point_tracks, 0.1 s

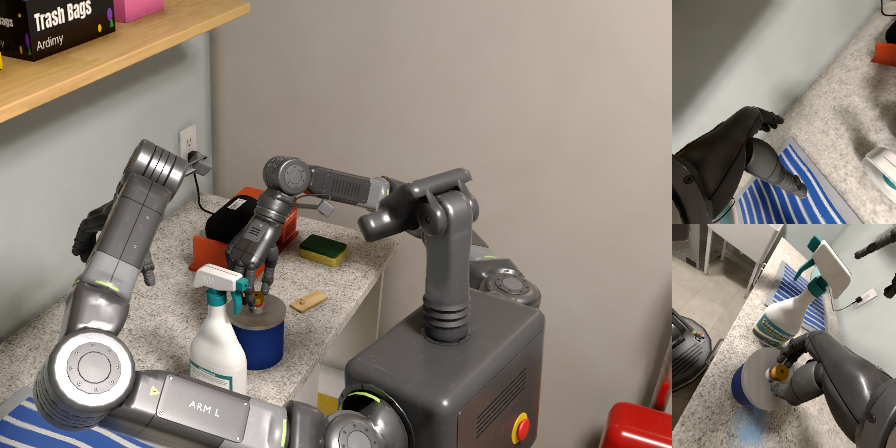R -144 127 1458, -5 88 48, -55 38 -75, 30, tips 16 25 124, 24 70 126, 6 70 126, -10 40 62, -22 40 56. L -325 62 1233, -5 88 48, 78 33 -53, 96, tips 15 12 123, 21 -106 124, 4 -106 125, -13 -107 122, -28 -104 102. Base. Camera 1831, 5 -88 -48
0: (255.9, 235.3, 1.400)
1: (264.2, 286.9, 1.476)
2: (247.1, 299.0, 1.439)
3: (0.016, 0.025, 0.124)
4: (0.024, 0.070, 0.126)
5: (0.006, 0.070, 0.126)
6: (-0.010, 0.040, 0.062)
7: (-0.022, 0.040, 0.056)
10: (117.2, 193.2, 1.176)
11: (148.1, 277.2, 1.203)
12: (99.5, 250.0, 1.264)
13: (0.015, 0.012, 0.123)
14: (0.021, -0.106, 0.124)
15: (0.004, -0.106, 0.125)
16: (-0.013, -0.107, 0.122)
17: (-0.028, -0.104, 0.102)
base: (0.000, 0.000, 0.000)

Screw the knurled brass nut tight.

0: (255.8, 235.7, 1.399)
1: (257.7, 286.6, 1.476)
2: (253.7, 300.0, 1.438)
3: (0.015, 0.030, 0.124)
4: (0.024, 0.065, 0.126)
5: (0.007, 0.065, 0.126)
6: (-0.010, 0.040, 0.066)
7: (-0.021, 0.039, 0.059)
10: (117.1, 193.5, 1.176)
11: (148.1, 277.5, 1.203)
12: (99.5, 250.2, 1.264)
base: (0.000, 0.000, -0.001)
